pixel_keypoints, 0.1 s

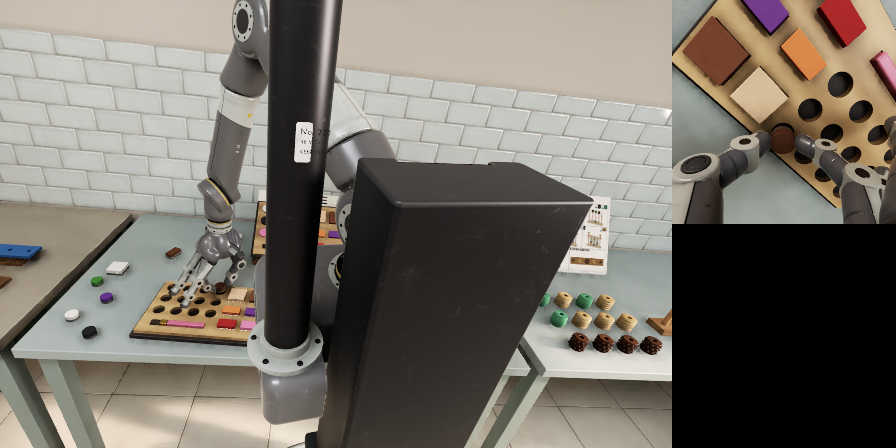R -326 166 955, -15 88 44, -70 23 -68, 24, tips 0 -26 176, 30 110 168, 0 21 178, -30 113 167. Base. Camera 689, 11 -87 -48

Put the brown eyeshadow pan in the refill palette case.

R384534503389585497379591508t500504499i500500500m500495498r500504497 B500500500
